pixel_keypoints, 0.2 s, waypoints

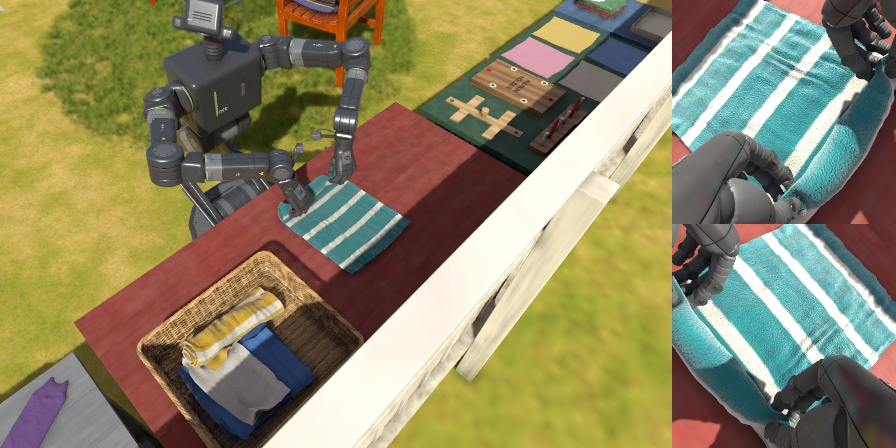R -135 -65 1461, -36 28 89, 82 54 16, 2, tips 20 40 124, 24 58 126, 4 56 125, -13 50 122, -27 52 109. L -15 -166 1543, -36 28 89, -35 -92 15, 2, tips 18 -41 124, 23 -59 126, 5 -57 126, -12 -52 122, -27 -53 109. Base. Camera 1951, 2 -61 -79

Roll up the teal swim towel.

R475462500459472499462476499t500535481i495479490m501490495r500500500l499500500 L514417499497428498498434500t502467483i497520491m500512495r500501500l500500500
